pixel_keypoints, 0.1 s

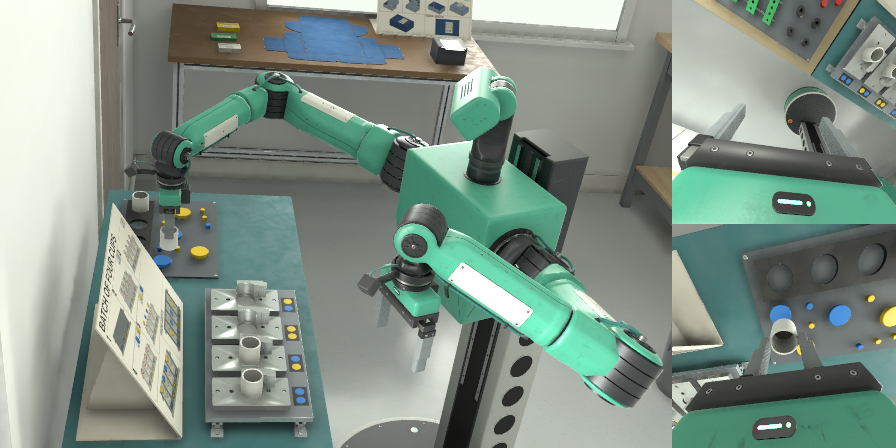R -392 10 2091, -12 85 52, -13 -53 84, 41. L 104 191 1445, -11 85 51, -45 -50 74, 110. Camera 1228, 12 -85 -51

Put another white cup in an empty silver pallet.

R349447484347523486347506483 L574583500543639500583710500
